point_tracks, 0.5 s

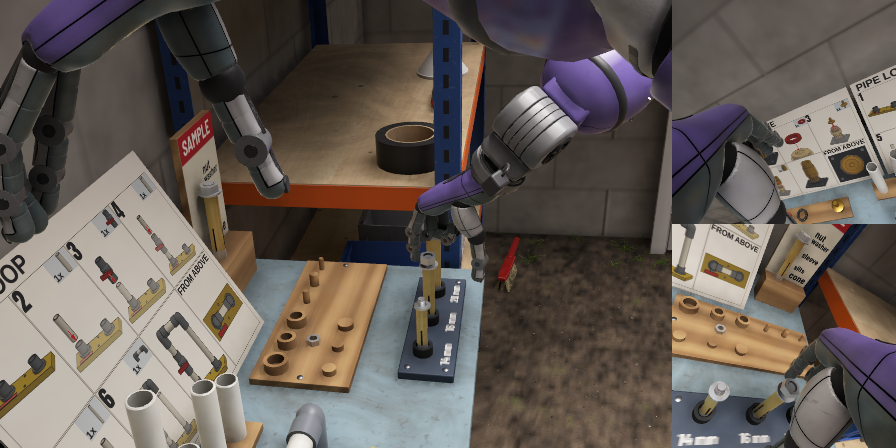R 142 49 961, 7 89 45, -77 -24 60, 51, tips 15 2 124, 16 93 125, 6 43 74, -10 40 66. L -92 -18 378, 7 89 45, 99 -10 3, 96, tips 15 12 123, 21 -106 124, 4 -106 125, -13 -107 122. Base. Camera 597, -7 -89 -45
0: (444.9, 175.0, 0.906)
1: (469.9, 268.5, 0.939)
2: (422.3, 253.4, 0.982)
3: (0.015, 0.002, 0.124)
4: (0.016, 0.093, 0.125)
5: (0.006, 0.043, 0.074)
6: (-0.010, 0.040, 0.066)
10: (101.4, -66.1, 0.324)
11: (267.3, 175.1, 0.380)
12: (37.0, 197.9, 0.376)
13: (0.015, 0.012, 0.123)
14: (0.021, -0.106, 0.124)
15: (0.004, -0.106, 0.125)
16: (-0.013, -0.107, 0.122)
base: (0.000, 0.000, 0.000)

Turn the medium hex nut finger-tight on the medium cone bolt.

0: (466.8, 175.5, 0.902)
1: (490.7, 269.4, 0.935)
2: (442.5, 254.3, 0.978)
4: (0.014, 0.092, 0.126)
5: (0.007, 0.043, 0.074)
6: (-0.010, 0.040, 0.065)
10: (102.4, -66.7, 0.323)
11: (268.2, 174.7, 0.380)
12: (37.8, 197.5, 0.376)
